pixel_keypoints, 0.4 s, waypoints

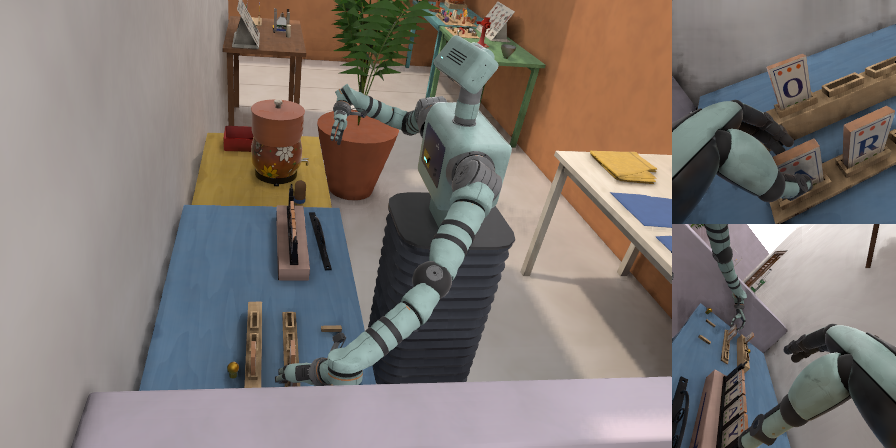R 4 -294 1872, -20 98 3, -14 0 -99, 81, tips 13 -10 103, 18 89 104, 3 90 105. L -101 372 1301, -14 42 90, 99 1 15, 33, tips 13 -17 105, 18 -62 105, 3 -62 105. Base. Camera 1113, 9 -83 -55

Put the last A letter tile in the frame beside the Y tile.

R507324500502377500498371500t500500500i500500500m500500500 L462712500467725499449725501t500494500i500504501m500506500 B500500500
